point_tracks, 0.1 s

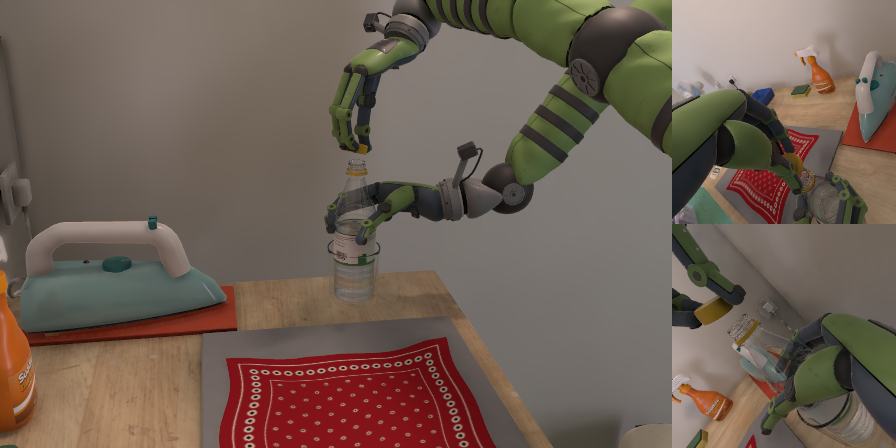R 19 7 1075, -74 47 -49, -65 -29 70, 53, tips 15 6 147, 23 73 143, 6 75 143. L 33 -118 1059, -15 97 19, 58 -7 81, 28, tips 15 -22 147, 23 -65 143, 6 -65 144. Camera 543, 1 -93 -38
0: (405.3, 191.0, 1.133)
1: (365.1, 235.6, 1.049)
2: (331.6, 220.5, 1.100)
3: (0.015, 0.006, 0.147)
4: (0.023, 0.073, 0.143)
5: (0.006, 0.075, 0.143)
10: (371.7, 54.9, 1.035)
11: (367.3, 140.6, 1.078)
12: (348.6, 140.0, 1.039)
13: (0.015, -0.022, 0.147)
14: (0.023, -0.065, 0.143)
15: (0.006, -0.065, 0.144)

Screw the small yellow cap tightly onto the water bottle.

0: (405.3, 190.9, 1.134)
1: (360.9, 233.6, 1.056)
2: (335.5, 222.2, 1.095)
3: (0.016, 0.025, 0.148)
4: (0.021, 0.055, 0.139)
5: (0.006, 0.063, 0.141)
10: (371.7, 54.9, 1.035)
11: (364.5, 140.5, 1.072)
12: (351.7, 140.1, 1.045)
13: (0.016, -0.029, 0.147)
14: (0.022, -0.061, 0.142)
15: (0.006, -0.060, 0.142)
